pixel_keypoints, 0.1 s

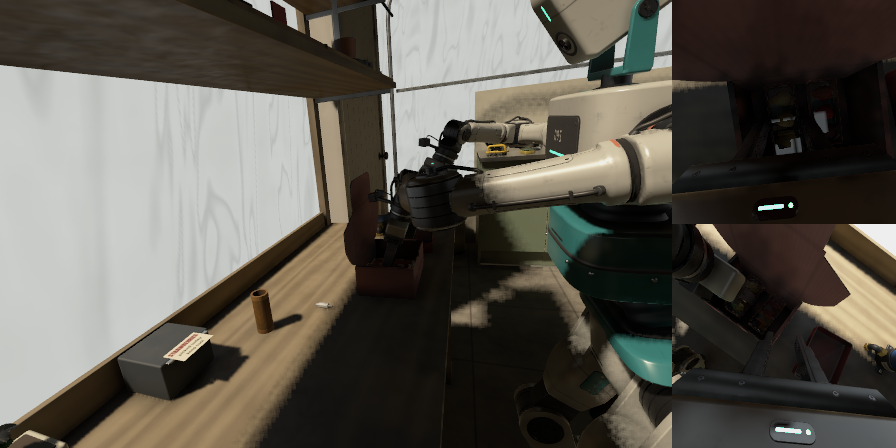R 245 -34 1016, -39 89 24, -14 -32 94, 41. L 140 129 926, -17 89 43, 33 -36 87, 52. Base. Camera 438, -10 -96 -28

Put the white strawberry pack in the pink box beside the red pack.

R597428500582486500575478500 L559519505551567501547584509 B500500500
